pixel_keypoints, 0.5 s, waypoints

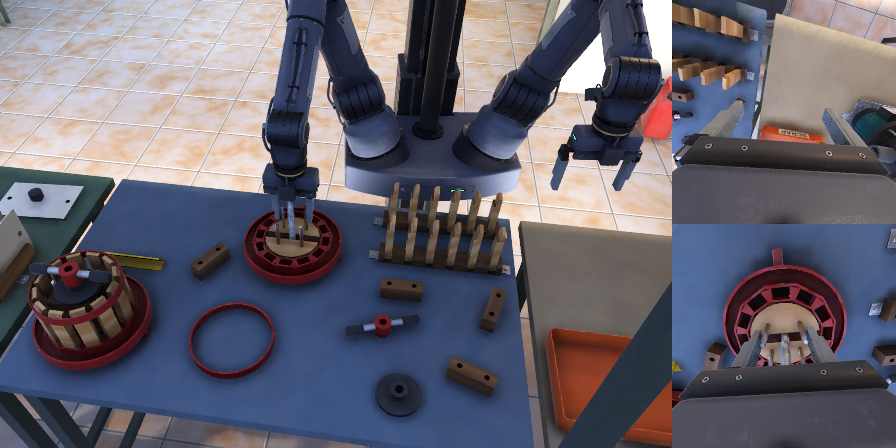R -93 -22 1205, 0 71 70, 99 10 -11, 60. L 484 -79 1054, 0 71 70, 100 1 -1, 110. Base. Camera 931, 0 -71 -70

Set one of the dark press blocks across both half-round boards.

R454411489437472491478478489 L769361500781438500714437500
